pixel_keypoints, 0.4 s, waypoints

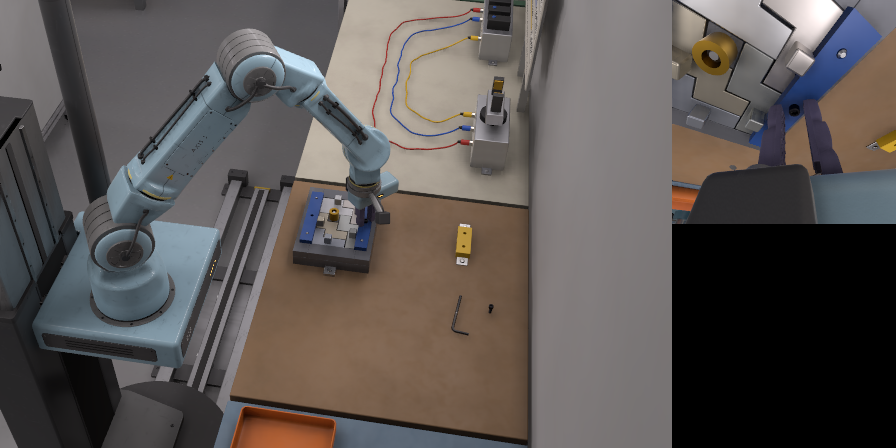R 56 -10 1793, -1 72 70, 81 -40 42, 17. Base. Camera 2163, 2 -71 -70

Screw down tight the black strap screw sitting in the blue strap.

R530428499527498499528488499 B500501500
